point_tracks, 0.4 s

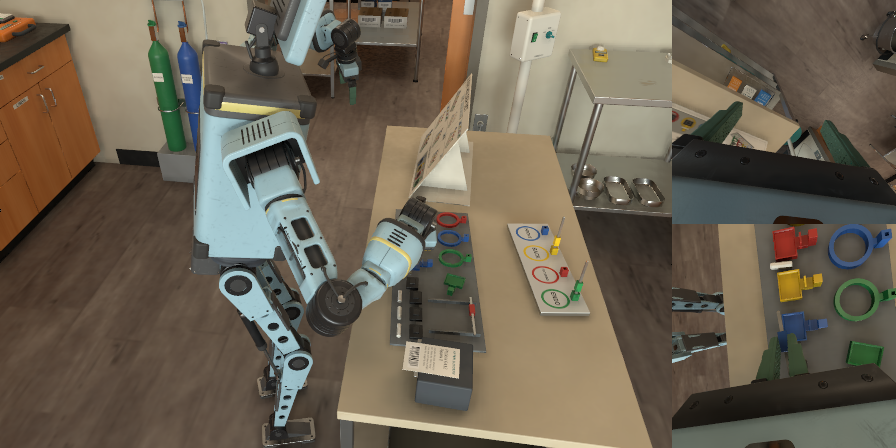R 189 77 1428, 2 45 89, 100 0 -2, 12. L 39 -448 1824, 4 63 77, -26 -74 62, 110. Base. Camera 992, -1 -80 -60
0: (412.4, 232.5, 1.320)
1: (401.3, 252.4, 1.428)
2: (413.4, 252.4, 1.427)
10: (345.7, 58.0, 1.731)
11: (341.6, 78.0, 1.865)
12: (352.1, 100.8, 1.784)
base: (0.000, 0.000, 0.000)

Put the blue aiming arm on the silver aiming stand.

0: (446.3, 207.3, 1.354)
1: (434.7, 241.4, 1.435)
2: (441.6, 239.8, 1.440)
10: (345.8, 58.0, 1.732)
11: (341.7, 78.0, 1.865)
12: (352.2, 100.8, 1.784)
